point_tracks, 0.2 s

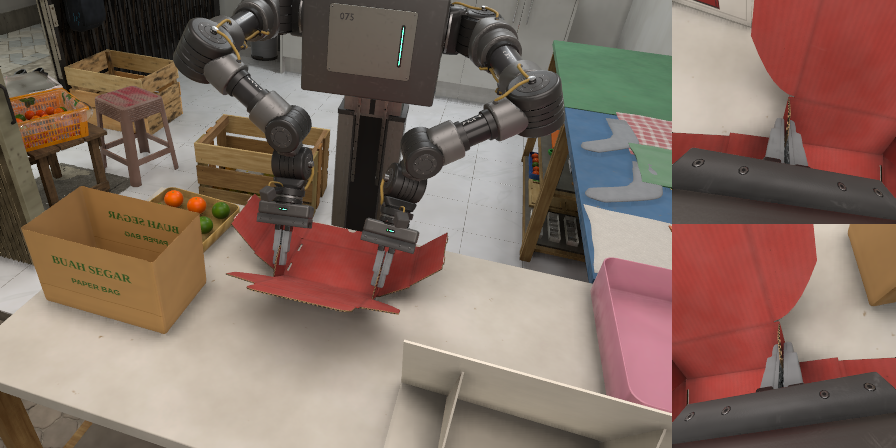R -120 75 1112, -13 99 0, -98 -13 18, 3. L 87 117 1075, -26 97 3, -95 -26 18, 3. Base. Camera 1533, 6 -82 -57
0: (286.2, 202.5, 1.112)
1: (284.0, 258.9, 1.110)
2: (273.8, 257.4, 1.114)
10: (392.3, 223.7, 1.071)
11: (371.9, 278.2, 1.077)
12: (382.5, 281.3, 1.073)
base: (0.000, 0.000, 0.000)

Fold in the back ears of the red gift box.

0: (289.1, 201.8, 1.136)
1: (285.4, 256.9, 1.117)
2: (274.6, 255.3, 1.121)
10: (394.0, 222.3, 1.094)
11: (372.3, 275.5, 1.084)
12: (383.4, 278.9, 1.079)
